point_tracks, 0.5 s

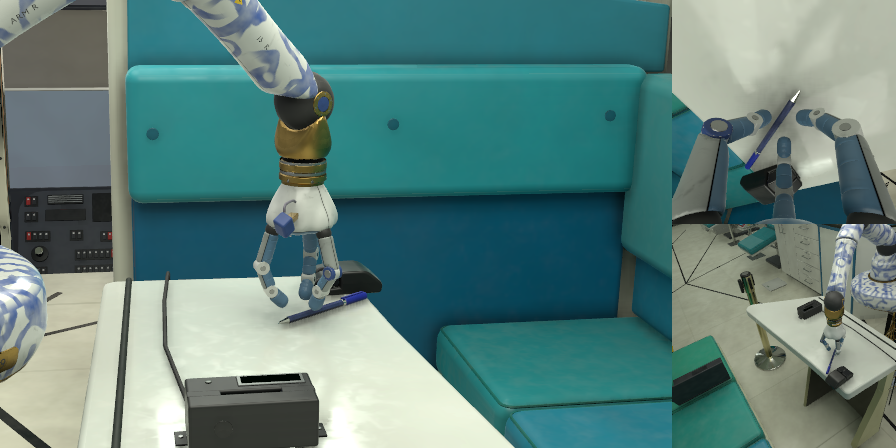R -45 91 1444, -2 97 25, -74 -19 65, 33, tips 0 -25 147, 21 12 147, -21 12 147. Camera 486, 2 -97 -25
0: (301.3, 203.0, 1.414)
1: (314.8, 298.2, 1.427)
2: (285.2, 288.8, 1.462)
3: (0.000, -0.025, 0.147)
4: (0.021, 0.012, 0.147)
5: (-0.021, 0.012, 0.147)

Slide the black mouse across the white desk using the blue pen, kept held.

0: (301.2, 207.7, 1.422)
1: (314.6, 302.4, 1.434)
2: (285.1, 292.8, 1.470)
4: (0.022, 0.012, 0.147)
5: (-0.021, 0.013, 0.147)
